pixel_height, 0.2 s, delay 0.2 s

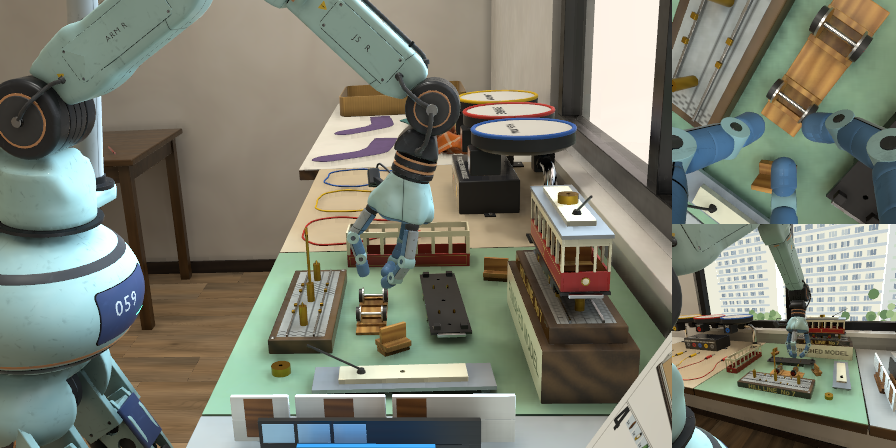R 42 393 1012, -32 95 2, 95 32 -5, 28, tips 0 -23 147, 19 11 147, -19 11 146. Base. Camera 478, -2 30 95, 100 6 0

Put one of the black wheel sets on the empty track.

R382282068500504500501i500500500m500500500
